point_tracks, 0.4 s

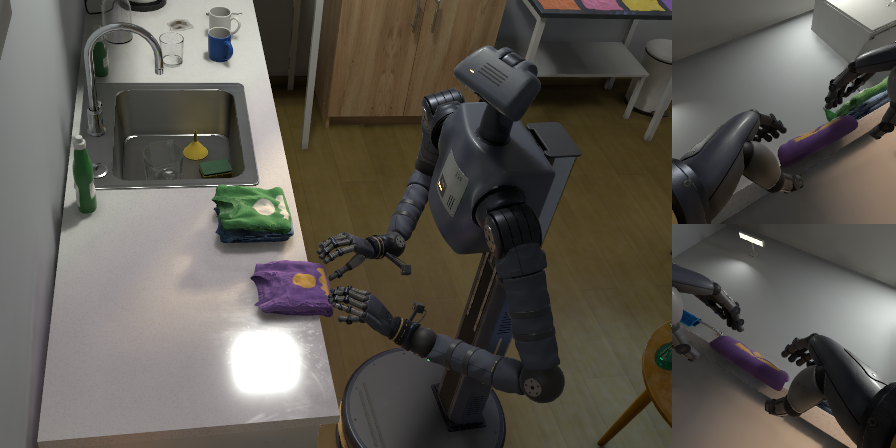R -15 111 2015, -81 54 -22, -18 -58 -79, 71, tips 15 4 125, 21 91 126, 4 90 125, -13 90 122, -27 91 109. L 8 200 1918, -94 2 34, 23 78 59, 72, tips 15 -3 125, 21 -90 126, 4 -90 125, -12 -91 122, -27 -92 108. Base. Camera 1434, 11 -74 -66
0: (366.6, 240.7, 2.041)
1: (332.3, 275.9, 2.052)
2: (325.5, 256.7, 1.979)
3: (0.015, 0.004, 0.125)
4: (0.021, 0.091, 0.126)
5: (0.004, 0.090, 0.125)
6: (-0.013, 0.090, 0.122)
7: (-0.027, 0.091, 0.109)
10: (385.6, 305.8, 1.878)
11: (342.4, 318.6, 1.945)
12: (333.9, 291.5, 1.891)
13: (0.015, -0.003, 0.125)
14: (0.021, -0.090, 0.126)
15: (0.004, -0.090, 0.125)
16: (-0.012, -0.091, 0.122)
17: (-0.027, -0.092, 0.108)
base: (0.000, 0.000, 0.000)

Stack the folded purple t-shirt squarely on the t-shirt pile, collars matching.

0: (353.3, 245.5, 2.026)
1: (318.4, 279.9, 2.032)
2: (312.0, 263.0, 1.968)
3: (0.015, 0.012, 0.125)
4: (0.021, 0.086, 0.126)
5: (0.004, 0.087, 0.125)
6: (-0.013, 0.086, 0.122)
7: (-0.027, 0.088, 0.110)
10: (369.0, 302.9, 1.882)
11: (325.9, 314.1, 1.945)
12: (318.1, 290.9, 1.899)
13: (0.015, -0.014, 0.125)
14: (0.021, -0.086, 0.126)
15: (0.004, -0.085, 0.125)
16: (-0.012, -0.087, 0.122)
17: (-0.027, -0.088, 0.109)
